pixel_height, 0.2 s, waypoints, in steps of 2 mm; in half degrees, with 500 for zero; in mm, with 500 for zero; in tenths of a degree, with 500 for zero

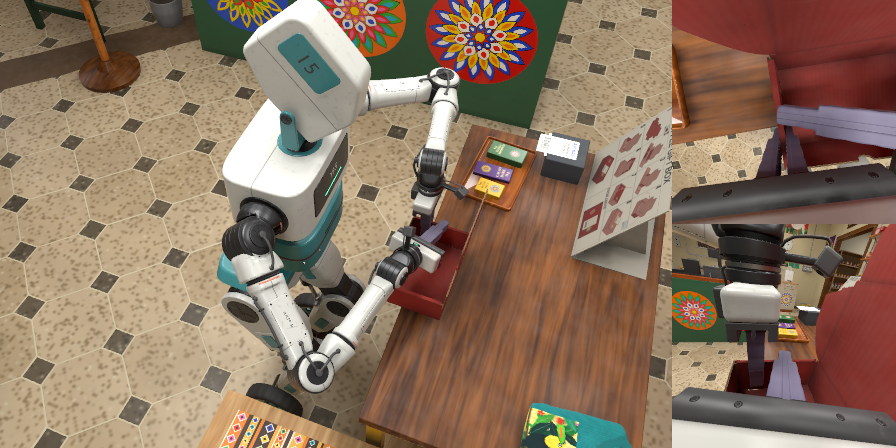R 254 1304 1023, 57 30 76, 80 0 -60, 0. L 219 1356 1053, 4 100 -1, -41 0 -91, 9. Base. Camera 2233, -2 78 62, 100 2 0

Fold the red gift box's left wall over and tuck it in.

R442229455496501504503 L425231434501499500498 B500500500
